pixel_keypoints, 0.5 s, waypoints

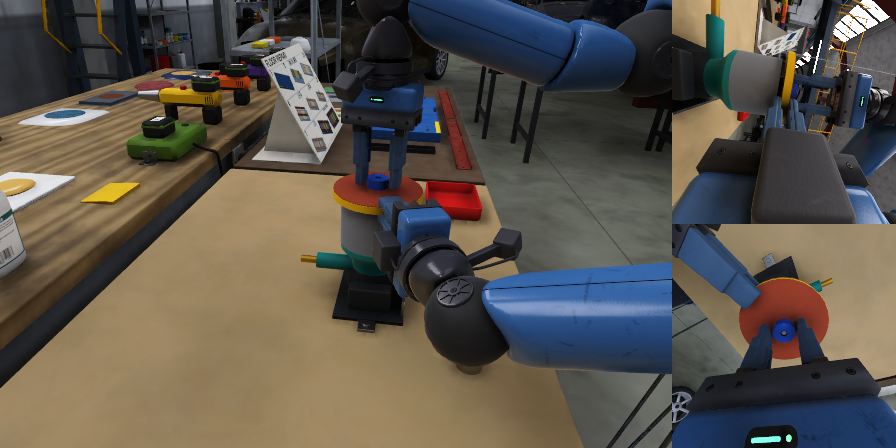R 58 -66 639, -1 89 45, -93 -17 33, 37. L 70 -16 593, -19 -44 88, 1 -89 -45, 10. Base. Camera 416, 1 -90 -44

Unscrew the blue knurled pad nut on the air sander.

R547293499544431501539424498 L587551500554469504553491496 B500500500
